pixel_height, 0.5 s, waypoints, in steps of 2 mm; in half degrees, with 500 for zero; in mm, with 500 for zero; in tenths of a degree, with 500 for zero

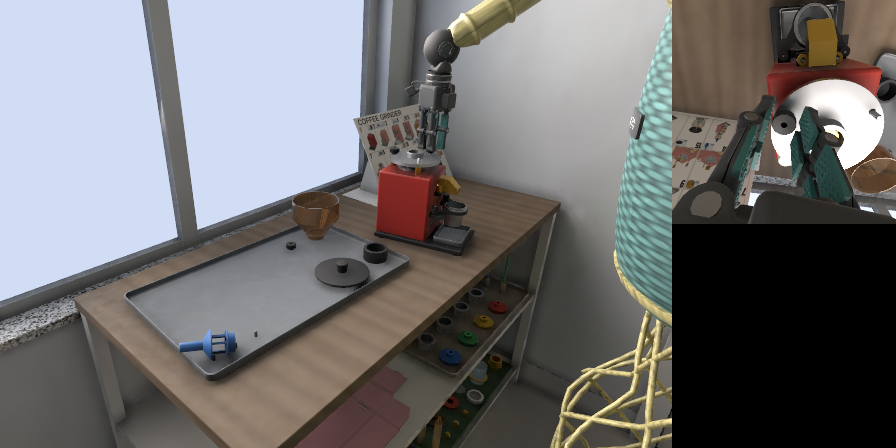R 256 295 1165, -1 100 0, -75 0 -66, 29. Base. Camera 1327, 0 42 91, 100 -1 0

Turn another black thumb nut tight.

R430142515500474500500 B500500500
